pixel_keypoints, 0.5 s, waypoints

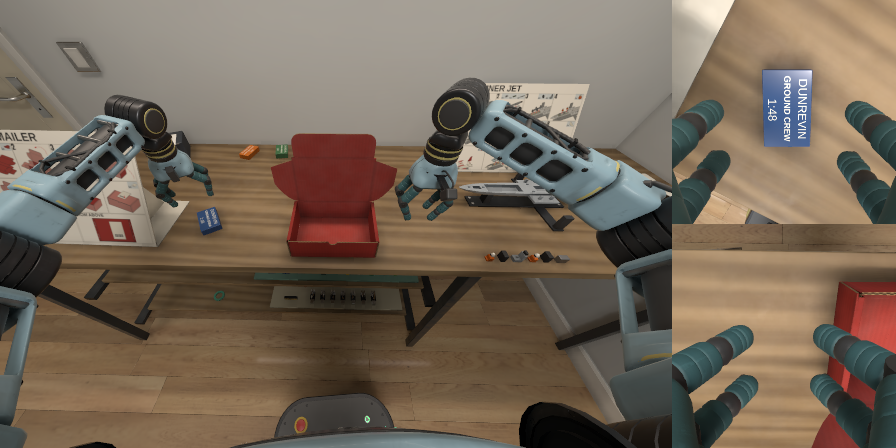R 185 -33 508, -2 66 75, -100 -1 -2, 35, tips 18 -26 131, 19 26 131, -19 26 131, -19 -26 131. L -396 -86 610, -10 52 85, 87 -36 33, 73, tips 19 45 131, 19 -44 131, -19 -45 131, -19 45 131. Base. Head -4 48. Camera 1341, 0 -67 -75

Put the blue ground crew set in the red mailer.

R599409500591477500570477500t500499500i500500500m500500500r500501500 L348439586385472573348490571t500499500i500500500m500500500r500500500 B500500500
